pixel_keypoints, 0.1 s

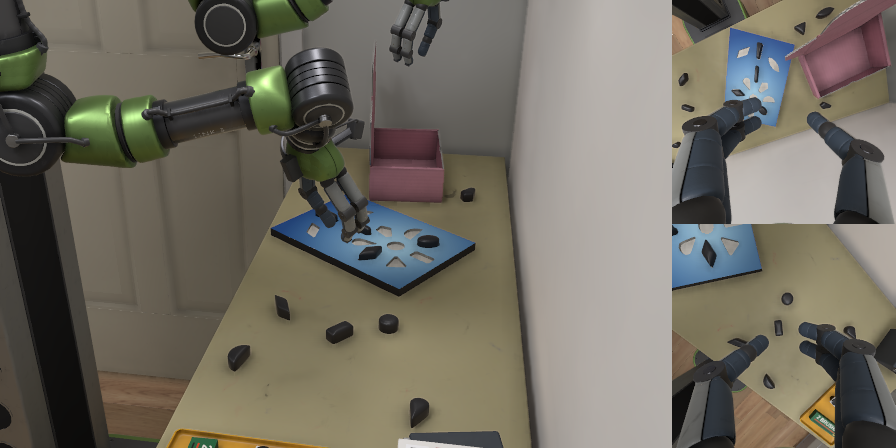R 5 -2 1077, 31 78 54, 62 26 -74, 33, tips 0 -26 146, 12 24 147, -12 25 147. L 137 -305 1358, -16 84 52, 58 -34 74, 50, tips 0 35 145, 12 -33 147, -12 -33 146. Base. Camera 1487, 0 -89 -46

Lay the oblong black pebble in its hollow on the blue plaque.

R477388504492487505517502502t500500500i500500500m500500500 L592145504587237504567248504t500500500i500500500m500500500 B500501500
